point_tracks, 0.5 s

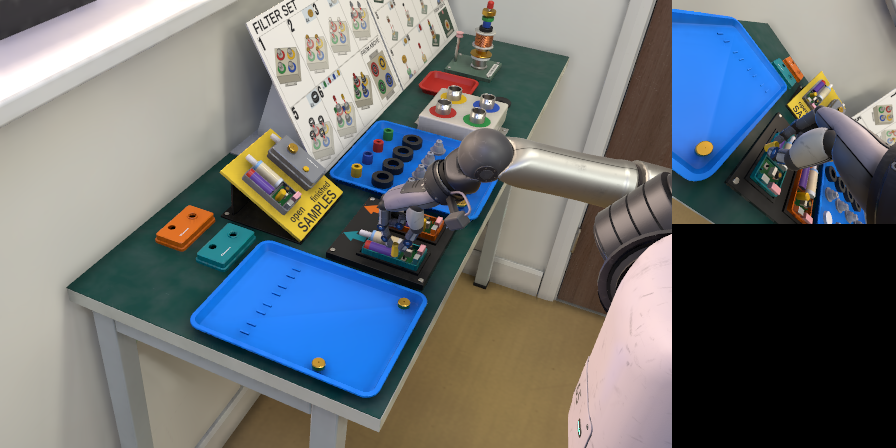R 89 27 1024, -7 79 61, -90 -31 30, 1, tips 13 29 104, 14 49 106, 6 37 56, -8 35 50. Base. Camera 697, 6 -80 -60
0: (405.4, 173.7, 0.951)
1: (401.7, 243.8, 1.021)
2: (388.4, 239.3, 1.027)
3: (0.013, 0.029, 0.104)
4: (0.014, 0.049, 0.106)
5: (0.006, 0.037, 0.056)
6: (-0.008, 0.035, 0.050)
base: (0.000, 0.000, 0.000)

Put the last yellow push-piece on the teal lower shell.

0: (415.7, 173.4, 0.974)
1: (411.5, 241.5, 1.044)
2: (398.8, 237.3, 1.050)
3: (0.014, 0.034, 0.103)
4: (0.014, 0.043, 0.103)
